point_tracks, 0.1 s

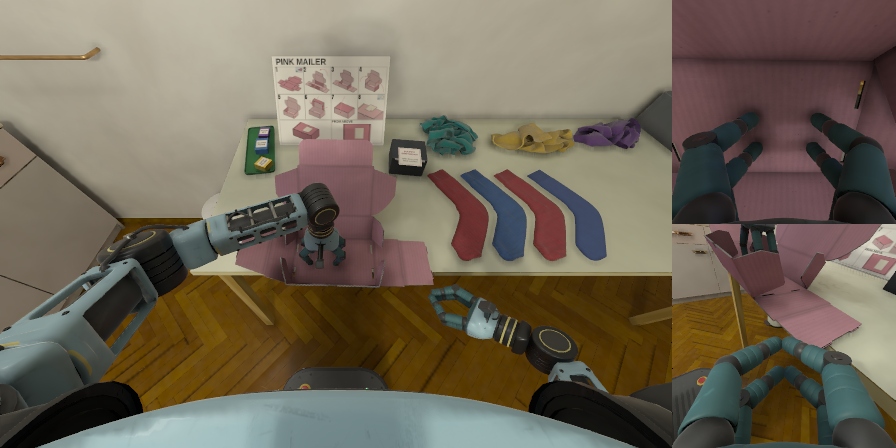R 252 188 604, -71 -25 66, 58 -73 35, 0, tips 18 -9 130, 19 5 130, -19 7 130, -19 -6 130. L -35 89 666, 0 58 82, -100 -2 1, 53, tips 18 35 131, 19 -34 130, -19 -32 130, -19 34 131. Base. Head 0 54. Camera 1389, 0 -58 -81
0: (489.1, 322.2, 0.525)
1: (433.4, 300.8, 0.600)
2: (436.8, 294.1, 0.607)
3: (0.018, -0.009, 0.130)
4: (0.019, 0.005, 0.130)
5: (-0.019, 0.007, 0.130)
6: (-0.019, -0.006, 0.130)
10: (320.5, 231.1, 0.568)
11: (309.5, 254.6, 0.666)
12: (335.7, 255.2, 0.665)
13: (0.018, 0.035, 0.131)
14: (0.019, -0.034, 0.130)
15: (-0.019, -0.032, 0.130)
16: (-0.019, 0.034, 0.131)
base: (0.000, 0.000, 0.000)
head: (-0.002, 0.950)

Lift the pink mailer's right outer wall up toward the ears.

0: (480.7, 329.7, 0.567)
1: (430.7, 303.0, 0.632)
2: (434.6, 296.8, 0.638)
3: (0.018, -0.006, 0.129)
4: (0.019, 0.002, 0.128)
5: (-0.019, 0.001, 0.128)
6: (-0.019, -0.001, 0.128)
10: (320.3, 233.2, 0.575)
11: (308.8, 256.2, 0.673)
12: (336.1, 256.8, 0.672)
13: (0.018, 0.036, 0.131)
14: (0.019, -0.036, 0.131)
15: (-0.019, -0.036, 0.131)
16: (-0.019, 0.036, 0.131)
